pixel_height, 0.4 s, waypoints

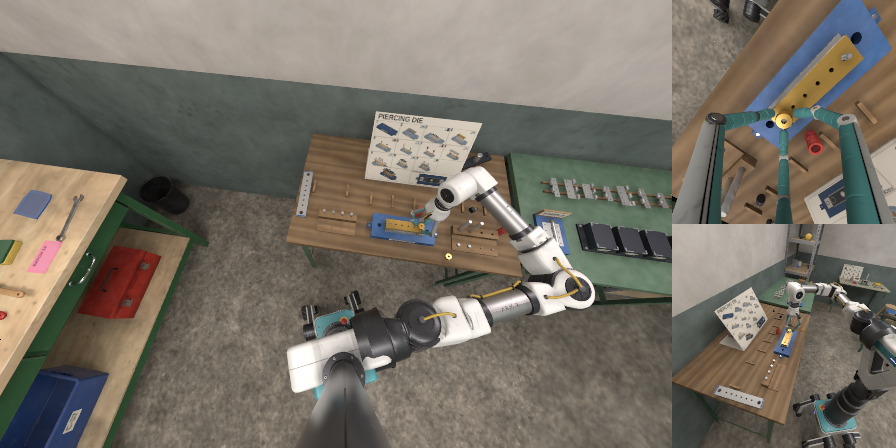R 349 864 339, 0 100 0, -8 0 100, 33, tips 0 -22 199, 20 11 200, -20 11 199. Base. Camera 938, -1 93 37, 100 1 0

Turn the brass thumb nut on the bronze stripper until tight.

R421225074500496500491t500504500i495497500m504498500 B500500500
